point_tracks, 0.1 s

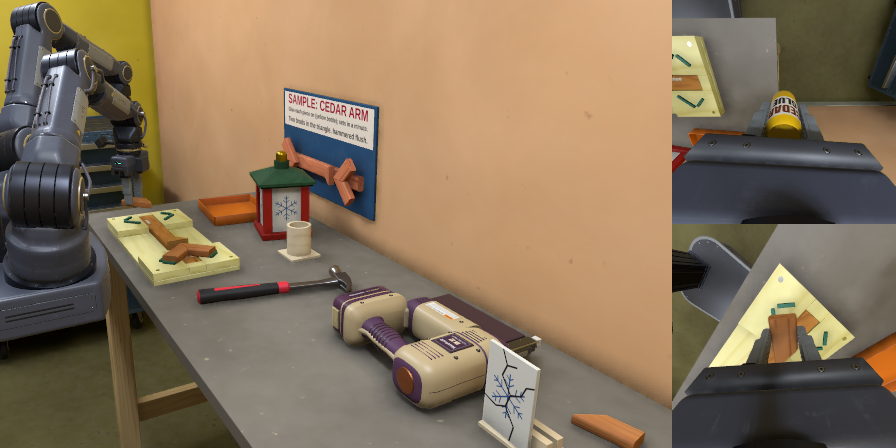R -543 -70 1667, -1 95 31, 24 -30 93, 37. L -639 -225 1866, -2 95 31, -44 -28 85, 40. Base. Camera 1411, 1 -95 -31
0: (128.7, 152.7, 1.630)
1: (126.9, 199.6, 1.640)
2: (138.3, 194.1, 1.693)
10: (118.7, 107.6, 1.829)
11: (120.7, 146.2, 1.891)
12: (123.7, 149.8, 1.840)
base: (0.000, 0.000, 0.000)

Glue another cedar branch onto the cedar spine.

0: (129.1, 153.7, 1.631)
1: (127.9, 200.3, 1.644)
2: (138.1, 195.4, 1.691)
10: (118.7, 107.5, 1.829)
11: (120.8, 146.2, 1.890)
12: (123.6, 149.6, 1.841)
